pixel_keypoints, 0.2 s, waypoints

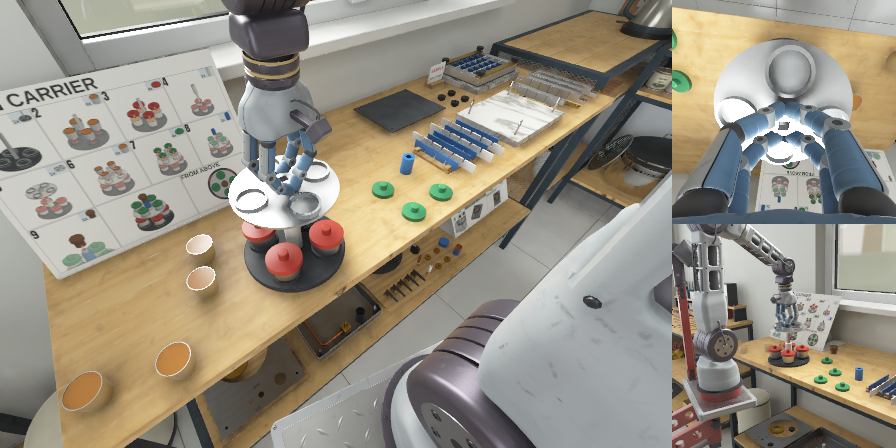R -80 -70 444, -6 63 78, -71 52 -48, 0, tips 19 -4 146, 18 7 146, -18 9 146, -18 -10 146. Base. Camera 462, 0 -67 -74

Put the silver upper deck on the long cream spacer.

R440323508452428506442437507t499511494i500482490m500482491r500520490 B500500500
